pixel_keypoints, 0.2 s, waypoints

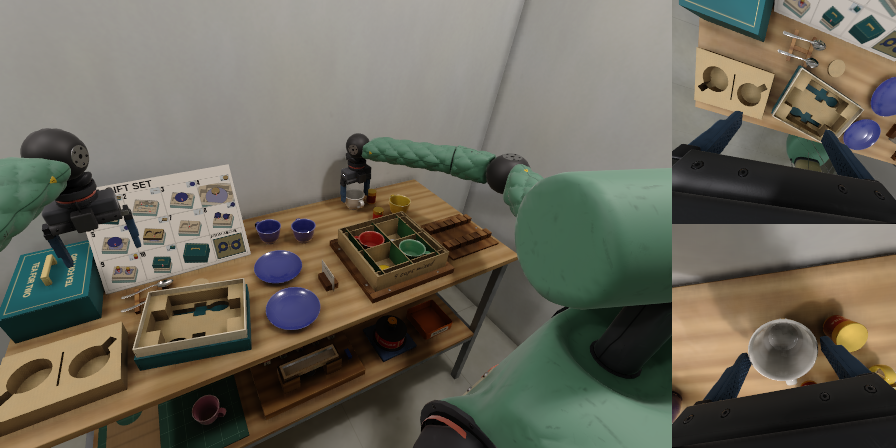R 75 -113 1342, -2 81 59, 85 -29 44, 96. L -473 53 689, -2 81 59, 85 -29 44, 110. Base. Camera 755, 2 -81 -59

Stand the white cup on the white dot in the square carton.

R519415500509460506525452493 L244463500304523500231554500
